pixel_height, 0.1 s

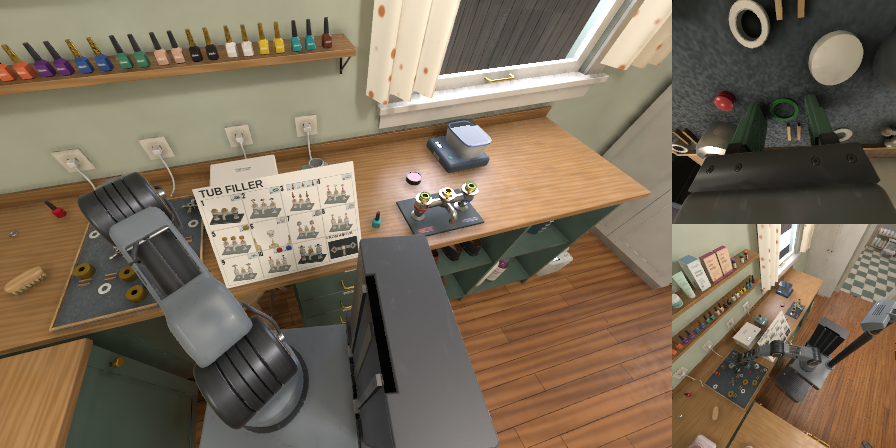R -525 715 482, 1 100 -1, -37 1 93, 49. Base. Head -95 52. Camera 740, 0 79 62, 100 0 0

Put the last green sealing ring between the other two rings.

R172243019500500500500 B500500500 E501500
